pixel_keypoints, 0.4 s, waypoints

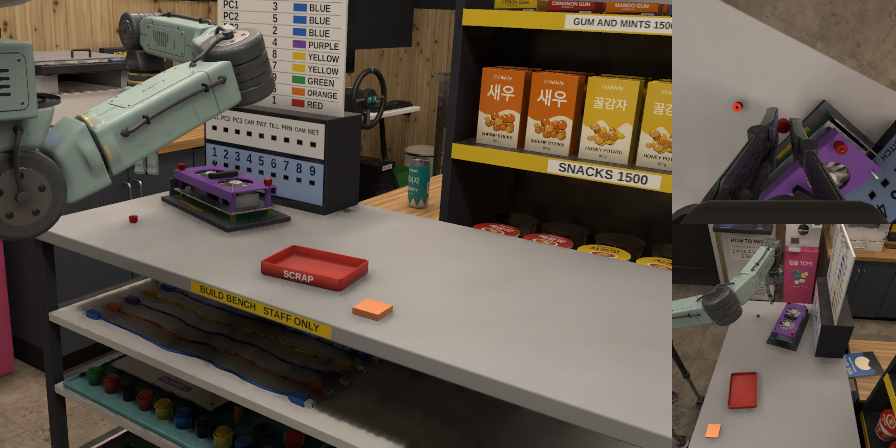R -356 -115 1413, -3 96 29, 20 -28 94, 13. Base. Camera 400, 4 -96 -29

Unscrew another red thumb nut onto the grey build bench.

R310370512306462515318459507 B500500500
